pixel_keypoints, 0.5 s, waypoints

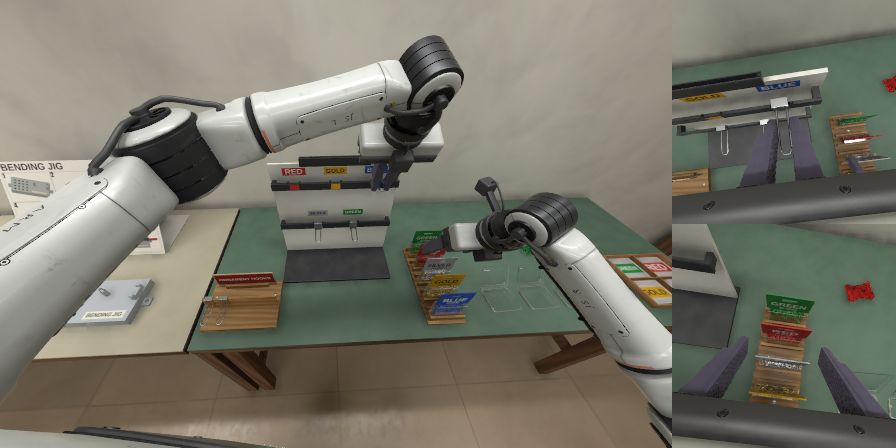R 278 62 564, -3 26 96, 100 -3 4, 93. L 100 -90 507, -2 31 95, 100 -3 4, 17. Base. Head 7 45. Camera 1352, 0 -71 -70

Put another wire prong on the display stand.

L555409555547451543535452543 B500500500
